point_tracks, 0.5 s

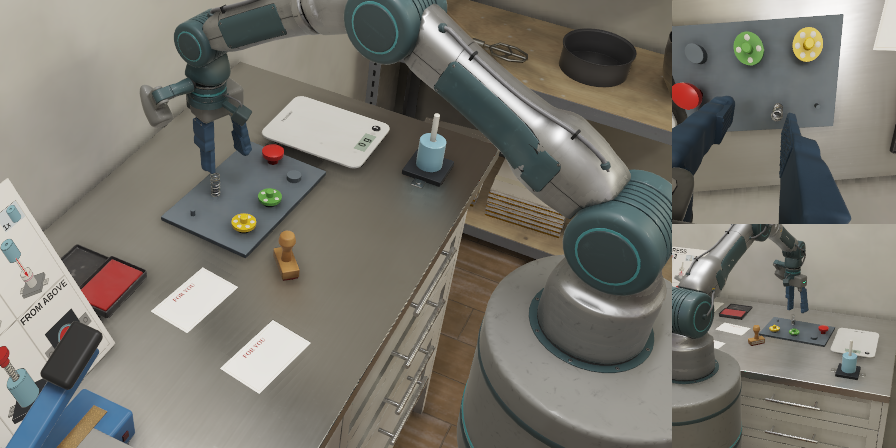R -221 -108 1570, -6 75 65, -76 39 -52, 59. Camera 1965, 7 -75 -66
0: (207.4, 104.6, 1.492)
1: (228.3, 153.8, 1.591)
2: (191.0, 169.8, 1.549)

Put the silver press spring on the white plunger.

0: (206.5, 107.6, 1.496)
1: (227.1, 156.4, 1.596)
2: (189.8, 172.4, 1.554)
